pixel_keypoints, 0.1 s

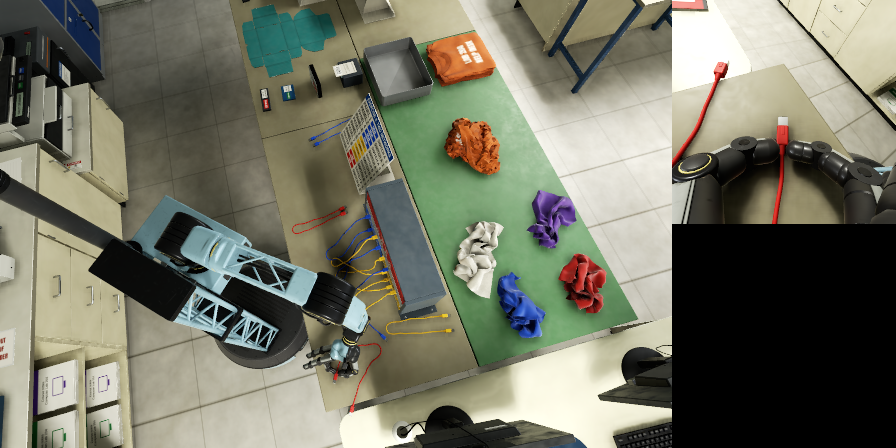R 1 606 1533, -28 86 42, -95 -31 1, 6, tips 0 -17 158, 30 126 155, 0 12 161, -30 126 155. Camera 1659, -5 -37 -93

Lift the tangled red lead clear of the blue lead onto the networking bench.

R508689500501722500497720500t500499500
